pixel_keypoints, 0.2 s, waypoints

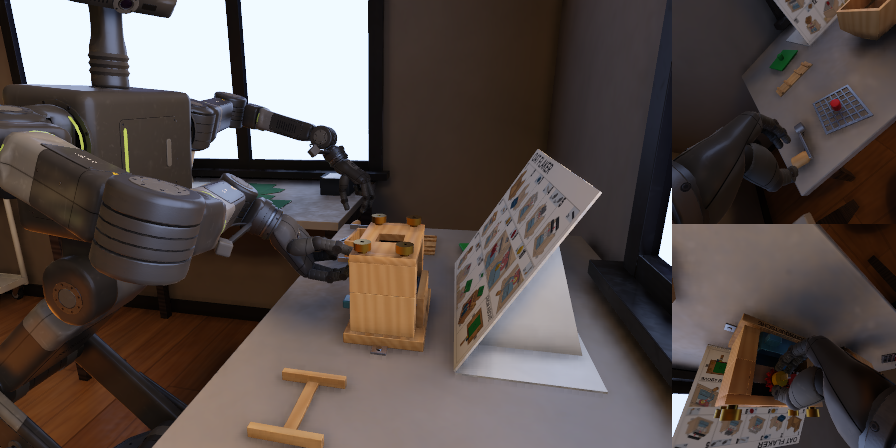R 20 60 752, 97 5 -25, 12 80 59, 21, tips 15 29 125, 25 64 126, 6 66 125, -10 43 56, -22 42 51. L 56 -50 1297, 2 96 28, -91 -10 41, 36, tips 15 -21 124, 24 -72 126, 6 -72 125, -10 -41 66, -21 -39 60. Base. Camera 377, -2 -96 -28

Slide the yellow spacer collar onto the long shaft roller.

R445544500509536497512567503t500496500i500503500m500503500r500500500l501499501 L518412500508472502528474499t500499500i500500500m500500500r500500500l500501500 B501500500
